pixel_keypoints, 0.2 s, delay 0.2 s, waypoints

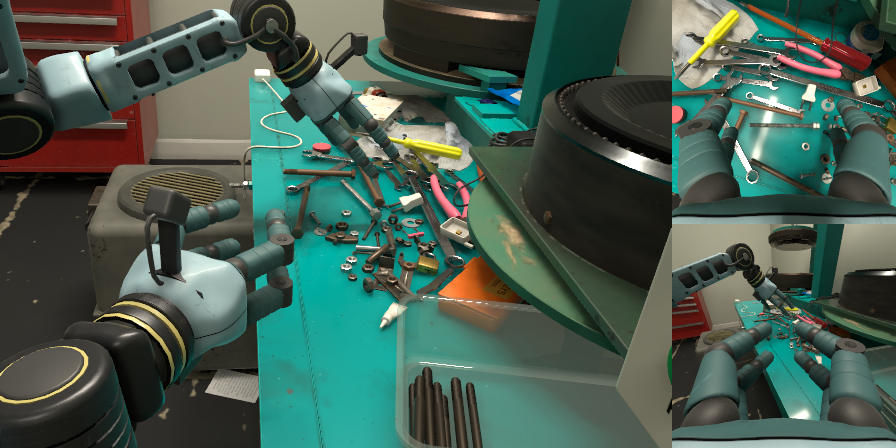R -70 10 511, 33 -42 84, 94 20 -26, 23, tips 19 -20 131, 19 20 131, -19 20 131, -19 -20 131. L 34 -112 877, 55 60 58, 38 44 -81, 109, tips 19 63 131, 19 -63 131, -19 -63 131, -19 63 131. Camera 398, 6 -88 -47

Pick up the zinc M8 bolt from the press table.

R335695535388556529439576527t500500500i500500500m500500500r500500500 L473321518543437516503386518t500500500i500499500m500499500r500500500
